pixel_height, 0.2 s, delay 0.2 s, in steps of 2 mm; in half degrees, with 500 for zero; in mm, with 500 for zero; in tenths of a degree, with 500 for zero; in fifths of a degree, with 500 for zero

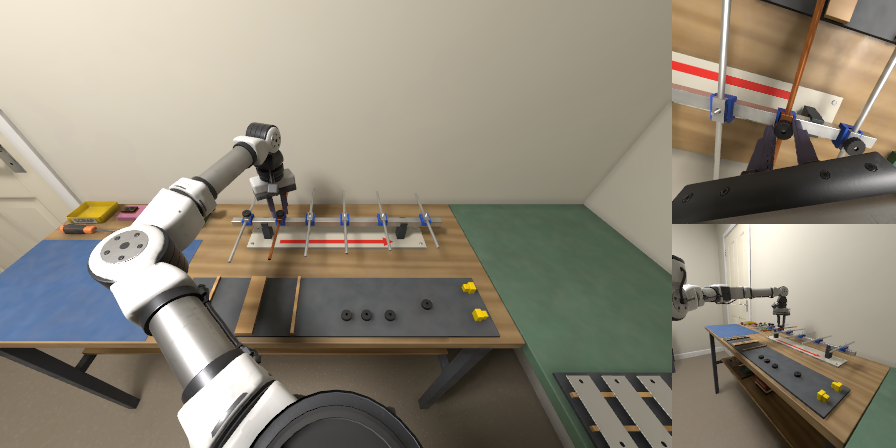R -169 457 565, 1 100 0, -88 1 -47, 24. Base. Head 0 42. Camera 1368, 0 67 74, 100 0 0

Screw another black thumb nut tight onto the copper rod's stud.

R278211455500538500491 B500500500
